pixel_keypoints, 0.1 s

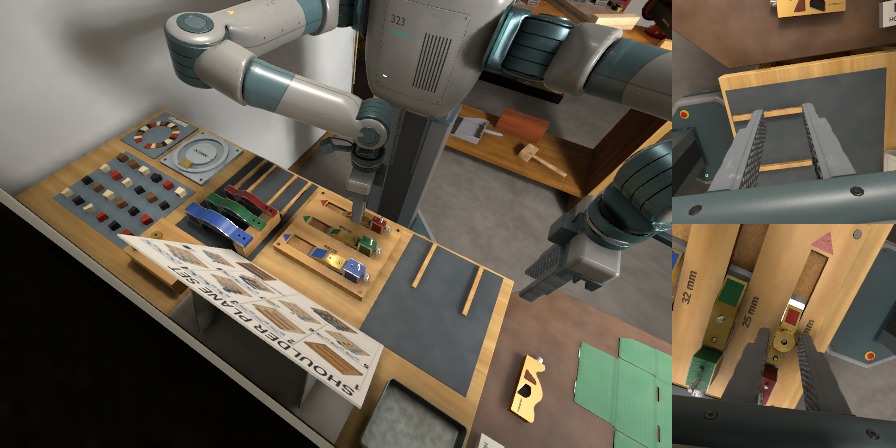R 57 -30 755, -3 58 81, 30 -77 56, 31. L 347 104 530, -4 58 81, -53 68 -51, 40. Base. Camera 649, 3 -58 -81

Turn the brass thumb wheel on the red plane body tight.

R527430500525492500518469499 L741534500691607500697567500 B500500500
